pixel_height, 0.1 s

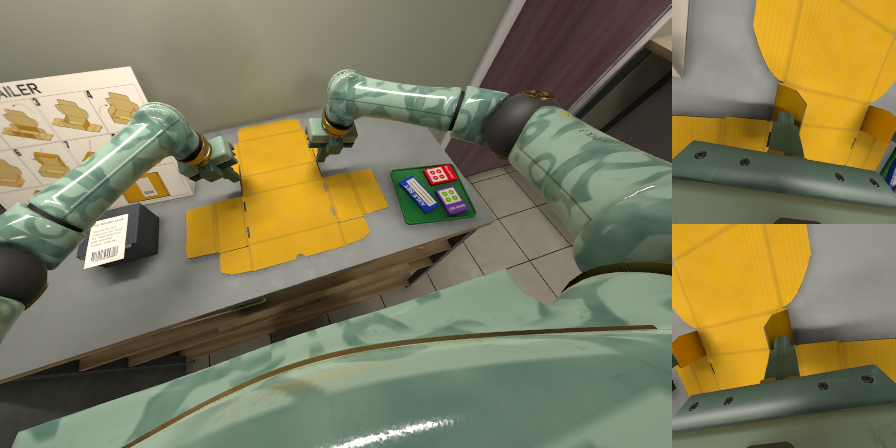R -40 478 461, -31 94 15, 92 26 28, 0. L -264 479 393, 18 94 28, 93 -26 27, 0. Base. Camera 546, 0 88 47, 100 0 0

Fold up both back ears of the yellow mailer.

R311160061498500499501 L244175061499500499500
